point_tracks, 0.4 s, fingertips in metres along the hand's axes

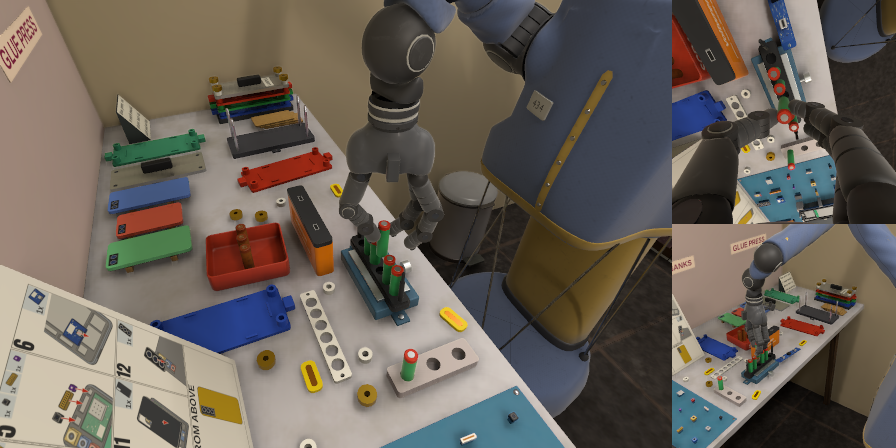R 73 10 582, 3 76 65, 100 0 -4, 21, tips 0 -17 177, 15 15 179, -15 39 178. Camera 530, -2 -75 -66
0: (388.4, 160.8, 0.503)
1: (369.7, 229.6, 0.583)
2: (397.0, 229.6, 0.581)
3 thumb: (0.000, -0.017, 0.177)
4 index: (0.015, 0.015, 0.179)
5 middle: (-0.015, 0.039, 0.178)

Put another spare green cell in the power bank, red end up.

0: (386.8, 180.8, 0.526)
1: (373.8, 244.5, 0.604)
2: (390.7, 244.5, 0.603)
3 thumb: (0.000, -0.006, 0.172)
4 index: (0.015, -0.004, 0.170)
